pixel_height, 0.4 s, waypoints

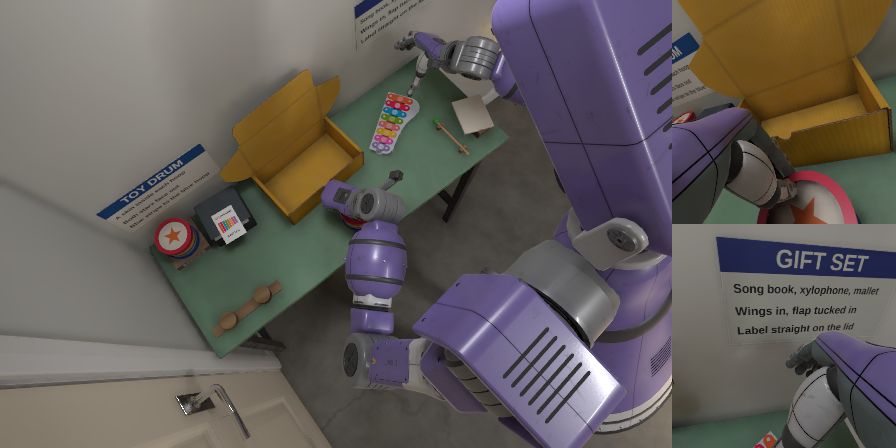R 90 892 671, -50 87 0, -16 -9 98, 96, tips 15 -15 121, 21 109 122, 4 109 124, -12 110 120. L -68 998 382, -1 99 15, 90 8 -44, 3, tips 15 -39 124, 20 -56 126, 4 -56 125, -13 -49 121. Base. Camera 1065, -8 95 31, 100 8 0

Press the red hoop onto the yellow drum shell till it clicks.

R404068173t500500500i500500500m500500500r500499500 L341198068500500500497t501500500i500501500m500501500r500501499 B500500500
